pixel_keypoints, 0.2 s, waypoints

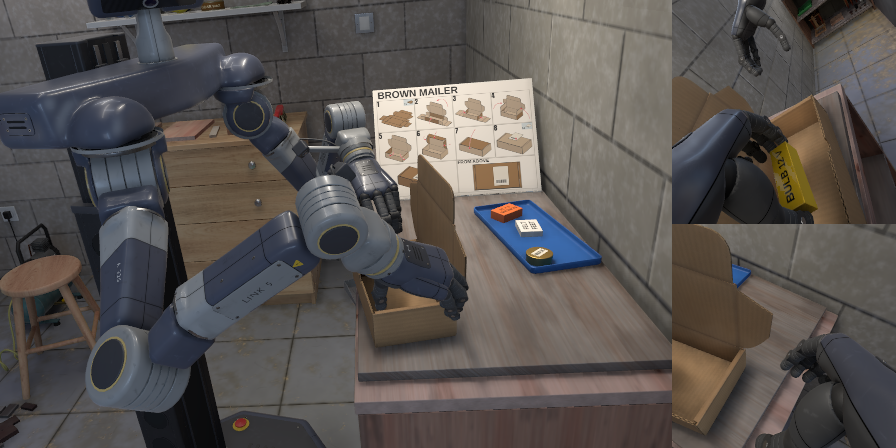R 105 102 750, 0 65 76, 99 -12 10, 72, tips 15 4 124, 21 91 125, 4 90 125, -12 91 122, -27 92 108. L 65 19 1000, 16 96 23, -26 -18 95, 72, tips 15 -2 124, 21 -89 125, 4 -89 125, -12 -85 122, -26 -83 111. Base. Camera 1390, -9 -91 -41

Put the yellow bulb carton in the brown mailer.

R585527501541616501609602500t500500500i500500500m500500500r500500500l500500500 L531462508531546505546564521t500494500i500503500m500502500r500499500l499496499 B499500500
